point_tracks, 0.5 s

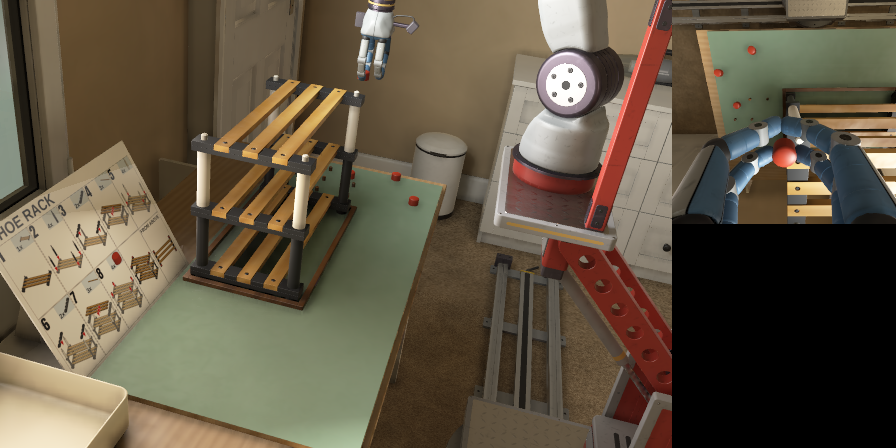R 83 -350 1626, -11 86 49, -25 46 -86, 0, tips 19 -8 142, 18 4 140, -18 18 146, -18 -18 146. Base. Camera 855, 11 -87 -49
0: (377.9, 21.2, 1.567)
1: (371.5, 71.8, 1.635)
2: (369.8, 74.2, 1.618)
3: (0.019, -0.008, 0.142)
4: (0.018, 0.004, 0.140)
5: (-0.018, 0.018, 0.146)
6: (-0.018, -0.018, 0.146)
base: (0.000, 0.000, 0.000)

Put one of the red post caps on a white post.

0: (370.7, 28.8, 1.556)
1: (364.6, 79.6, 1.624)
2: (362.7, 82.0, 1.606)
3: (0.019, -0.007, 0.142)
4: (0.018, 0.002, 0.140)
5: (-0.018, 0.000, 0.140)
6: (-0.018, -0.001, 0.140)
